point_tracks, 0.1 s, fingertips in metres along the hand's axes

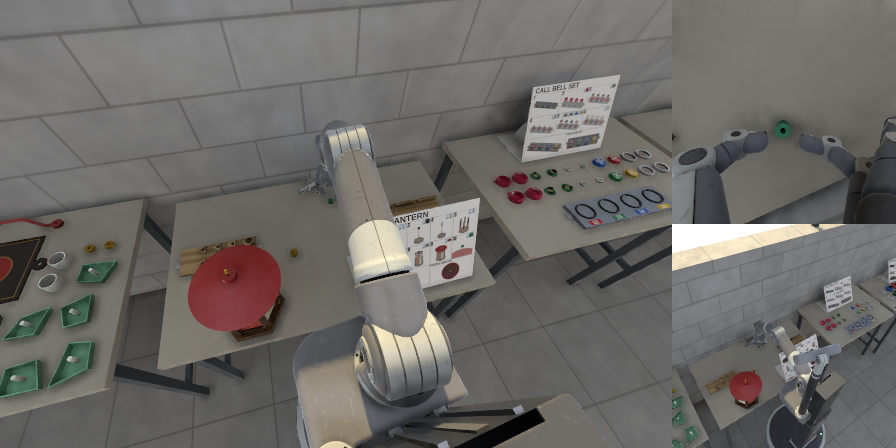R -25 -116 1176, -1 58 81, -92 -32 22, 36, tips 0 -31 158, 30 125 157, 0 28 160, -30 122 159. Base. Camera 1681, 0 -58 -81
0: (328.9, 175.9, 1.078)
1: (335.2, 198.0, 1.170)
2: (323.3, 194.1, 1.182)
3 thumb: (0.000, -0.031, 0.158)
4 index: (0.030, 0.125, 0.157)
5 middle: (0.000, 0.028, 0.160)
6 ring: (-0.030, 0.122, 0.159)
base: (0.000, 0.000, 0.000)

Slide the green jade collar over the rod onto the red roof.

0: (329.2, 178.0, 1.089)
1: (335.4, 199.7, 1.180)
2: (323.6, 195.7, 1.193)
3 thumb: (0.000, -0.031, 0.157)
6 ring: (-0.030, 0.126, 0.156)
